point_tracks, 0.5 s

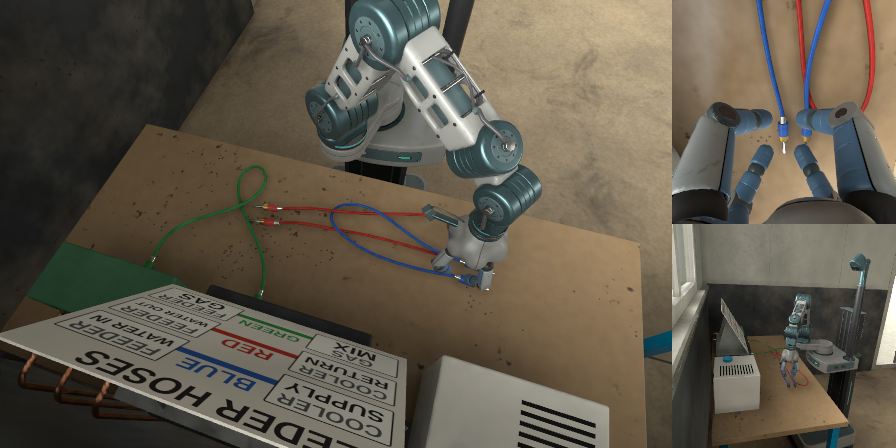R 258 80 796, 4 47 88, 95 -28 11, 44, tips 0 -32 158, 32 0 158, 0 31 158, -32 0 158. Base. Camera 830, -4 -47 -88
0: (478.0, 236.3, 0.690)
1: (446.9, 266.5, 0.793)
2: (475.6, 257.4, 0.799)
3: (0.000, -0.032, 0.158)
4: (0.032, 0.000, 0.158)
5: (0.000, 0.031, 0.158)
6: (-0.032, 0.000, 0.158)
base: (0.000, 0.000, 0.000)

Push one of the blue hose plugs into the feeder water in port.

0: (473.3, 248.0, 0.728)
1: (444.3, 275.5, 0.831)
2: (471.5, 266.4, 0.838)
